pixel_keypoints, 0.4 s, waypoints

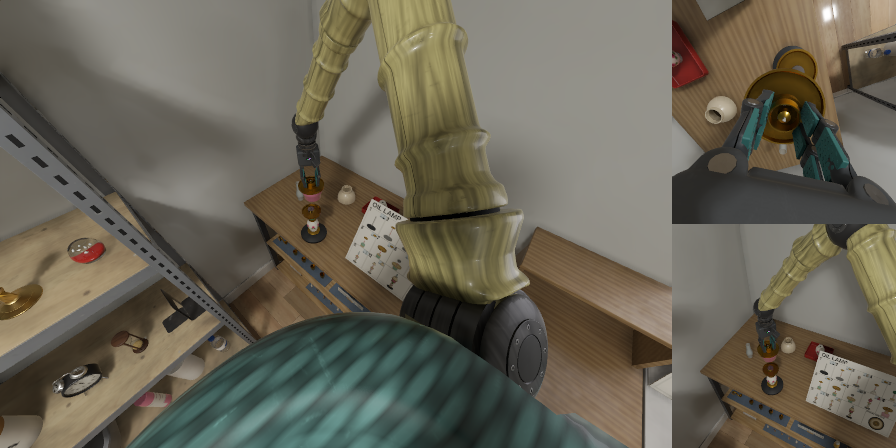R -103 -181 917, 0 64 77, -98 13 -11, 38. Base. Head -39 50. Camera 878, 0 -65 -76

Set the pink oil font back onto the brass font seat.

R469412483478449484467451485 B500500500 E500500
